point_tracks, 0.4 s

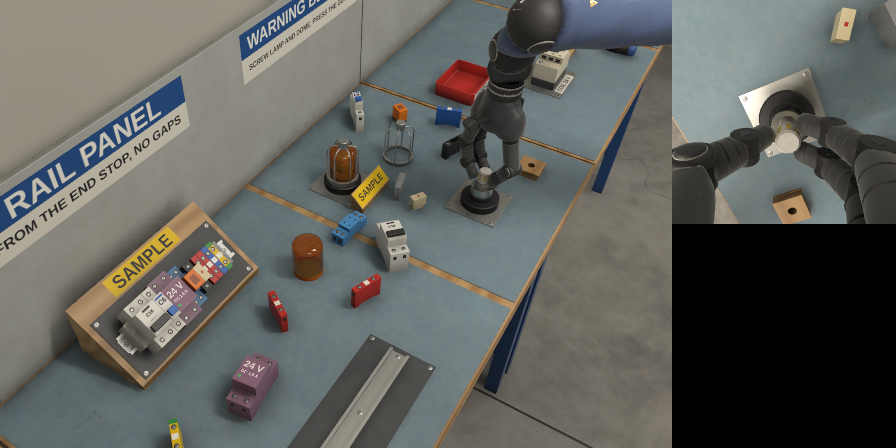R 289 -98 1271, -1 72 70, -53 -59 61, 19, tips 0 -21 177, 15 21 178, -15 21 177. Base. Camera 903, 0 -71 -70
0: (497.0, 120.1, 1.188)
1: (492.7, 177.4, 1.260)
2: (479.0, 166.3, 1.283)
3: (0.000, -0.021, 0.177)
4: (0.015, 0.021, 0.178)
5: (-0.015, 0.021, 0.177)
base: (0.000, 0.000, 0.000)

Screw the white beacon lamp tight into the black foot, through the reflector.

0: (497.8, 119.0, 1.188)
1: (498.8, 172.6, 1.268)
2: (474.3, 168.8, 1.276)
3: (0.000, -0.025, 0.177)
4: (0.015, 0.024, 0.178)
5: (-0.015, 0.024, 0.178)
